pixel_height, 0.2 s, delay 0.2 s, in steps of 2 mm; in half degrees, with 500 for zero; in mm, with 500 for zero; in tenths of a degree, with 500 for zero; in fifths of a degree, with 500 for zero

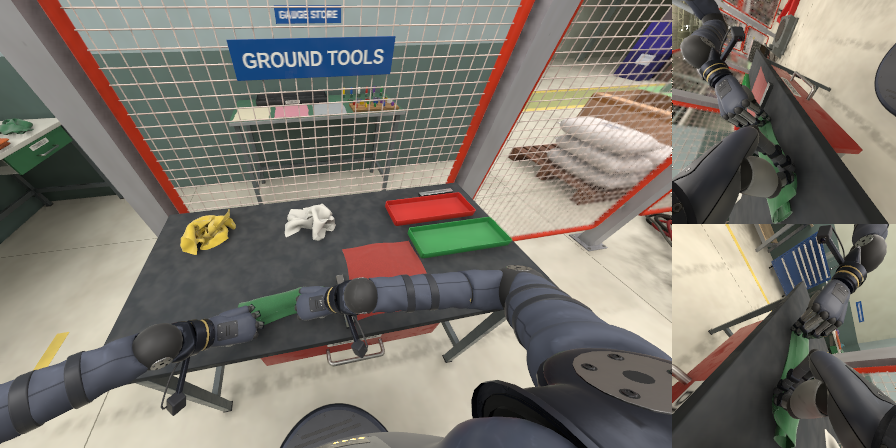R -68 611 275, -11 89 45, -98 -2 -20, 0, tips 15 41 125, 21 52 126, 4 51 126, -13 47 122, -28 49 109. L -223 610 223, -7 89 46, -98 2 -18, 0, tips 14 -40 124, 22 -49 125, 8 -51 127, -13 -47 121, -28 -49 109. Base. Head -15 45. Camera 1479, 0 71 71, 100 0 0

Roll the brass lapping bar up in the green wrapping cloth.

R313310433492500498529t500482499i500519499m500518500r499522500l500522501 L248330434492500498527t501516500i499482500m496485499r500479500l500477501 B500500500 E500500
